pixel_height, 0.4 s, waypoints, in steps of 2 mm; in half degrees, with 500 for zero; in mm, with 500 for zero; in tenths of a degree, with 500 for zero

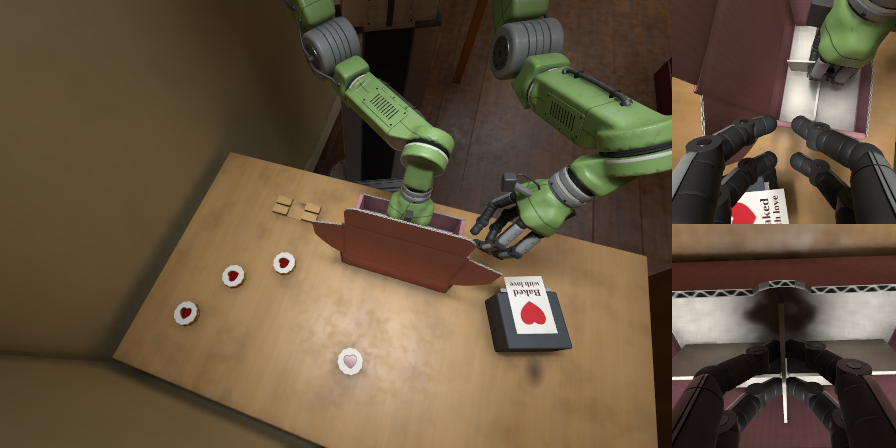R 110 717 297, -9 96 -27, 95 0 -32, 0, tips 18 -7 146, 18 7 146, -18 7 146, -18 -7 146. L 241 572 235, -48 87 -13, 18 24 95, 12, tips 18 13 147, 18 -14 147, -18 -13 147, -18 14 147. Base. Camera 1561, -6 90 43, 100 6 0

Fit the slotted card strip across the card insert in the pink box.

R400241418500500500501t500512494i500482491m500483492r500517492 L485239494500500500499t500500500i500500500m500500500r500501500 B499500500
